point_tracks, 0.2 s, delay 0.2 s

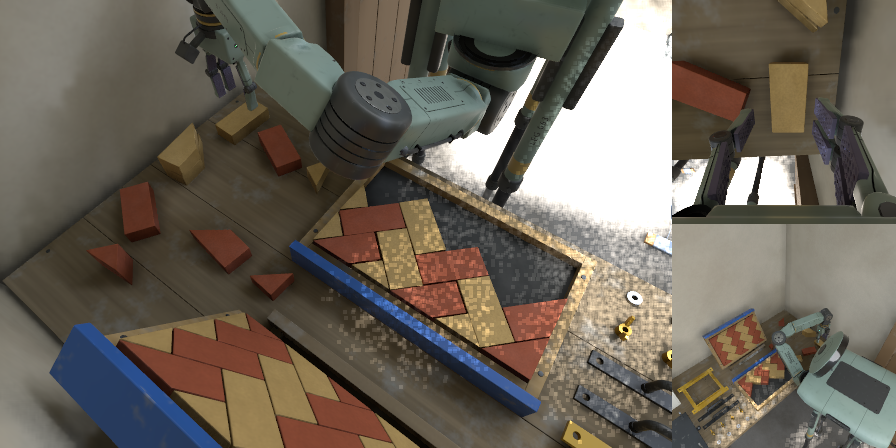R -189 -251 773, 2 54 84, -77 -53 35, 64. Base. Camera 1454, -1 -54 -84
0: (220.6, 33.6, 0.672)
1: (251.8, 101.4, 0.758)
2: (221.8, 82.9, 0.788)
base: (0.000, 0.000, 0.000)

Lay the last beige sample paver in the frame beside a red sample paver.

0: (219.0, 33.8, 0.675)
1: (250.0, 101.2, 0.762)
2: (220.1, 82.6, 0.791)
